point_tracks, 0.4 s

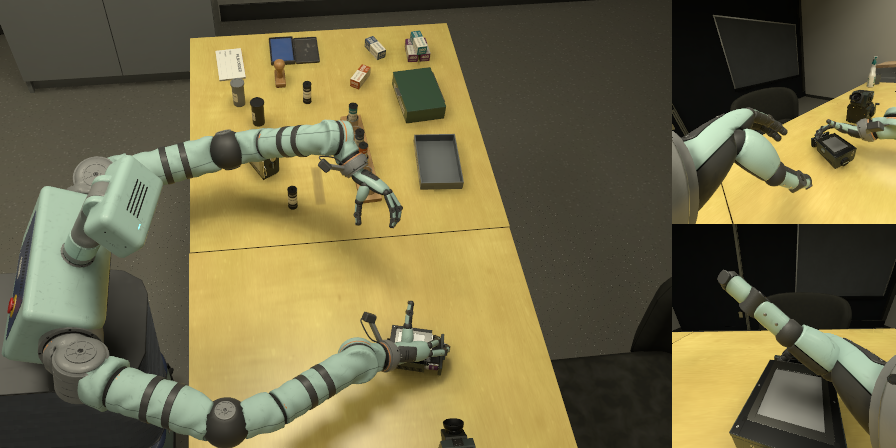R 189 249 1657, 30 -14 94, 95 15 -28, 49, tips 104 16 34, 18 64 106, 3 90 105. L 85 -5 1647, -1 98 19, -96 -6 28, 62, tips 13 -2 105, 17 -76 106, 3 -76 105. Camera 2258, 2 -60 -80
0: (410.9, 354.5, 1.544)
1: (406.7, 334.6, 1.667)
2: (438.0, 340.7, 1.648)
3: (0.104, 0.016, 0.034)
4: (0.018, 0.064, 0.106)
5: (0.003, 0.090, 0.105)
10: (375.6, 165.1, 1.624)
11: (356.3, 219.4, 1.658)
12: (393.2, 221.7, 1.635)
13: (0.013, -0.002, 0.105)
14: (0.017, -0.076, 0.106)
15: (0.003, -0.076, 0.105)

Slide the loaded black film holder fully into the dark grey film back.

0: (410.7, 354.5, 1.544)
1: (406.5, 334.7, 1.667)
2: (436.4, 340.1, 1.649)
3: (0.104, 0.015, 0.035)
4: (0.016, 0.059, 0.106)
5: (0.004, 0.089, 0.104)
10: (375.6, 165.0, 1.625)
11: (356.3, 219.4, 1.658)
12: (393.2, 221.7, 1.635)
14: (0.017, -0.077, 0.106)
